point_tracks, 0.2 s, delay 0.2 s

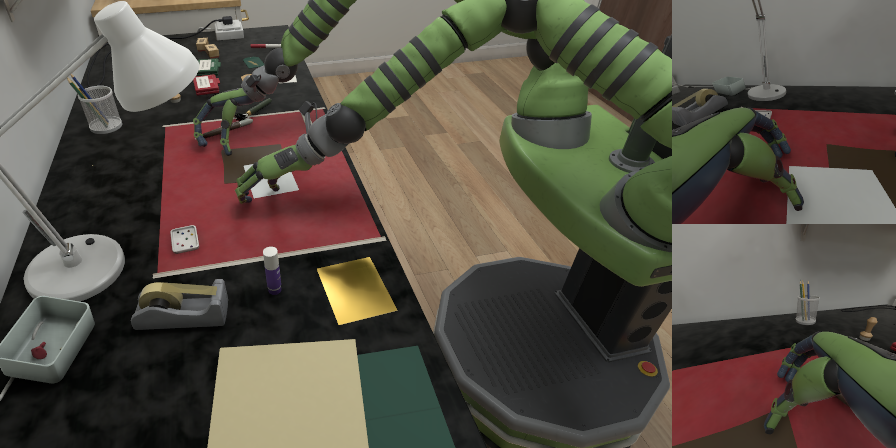R -295 -194 1225, -28 93 22, -93 -32 19, 56, tips 15 5 146, 23 76 144, 6 76 144. L -160 -73 1080, -38 45 81, 79 -29 54, 57, tips 15 -5 146, 23 -76 144, 6 -76 144. Camera 661, 0 -76 -65
0: (226.3, 95.6, 1.199)
1: (228.7, 148.5, 1.218)
2: (201.4, 139.5, 1.233)
3: (0.015, 0.005, 0.146)
4: (0.023, 0.076, 0.144)
5: (0.006, 0.076, 0.144)
10: (277.1, 158.7, 0.984)
11: (276.2, 184.9, 1.101)
12: (245.5, 193.9, 1.060)
13: (0.015, -0.005, 0.146)
14: (0.023, -0.076, 0.144)
15: (0.006, -0.076, 0.144)

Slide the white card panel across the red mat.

0: (227.4, 99.4, 1.203)
1: (229.6, 152.0, 1.223)
2: (202.5, 142.8, 1.237)
3: (0.011, 0.006, 0.146)
5: (0.006, 0.077, 0.144)
10: (295.3, 185.1, 0.920)
11: (292.3, 210.3, 1.037)
12: (260.2, 220.9, 0.996)
13: (0.010, -0.003, 0.145)
15: (0.006, -0.077, 0.144)
